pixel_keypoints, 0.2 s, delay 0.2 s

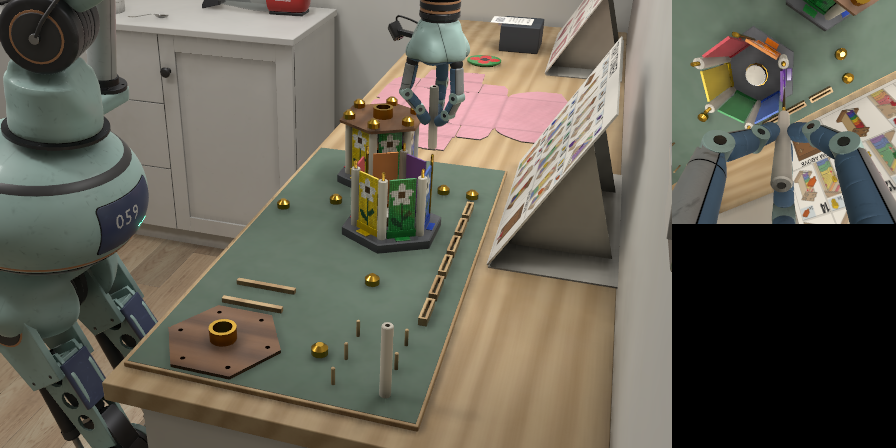R 152 -168 1247, 0 89 46, 98 -9 17, 8, tips 0 -13 146, 11 6 146, -10 5 146. Base. Camera 634, 0 -89 -46

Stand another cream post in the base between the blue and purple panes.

R604231502592346502604345502t500508496i490495494m509493495 B500500500
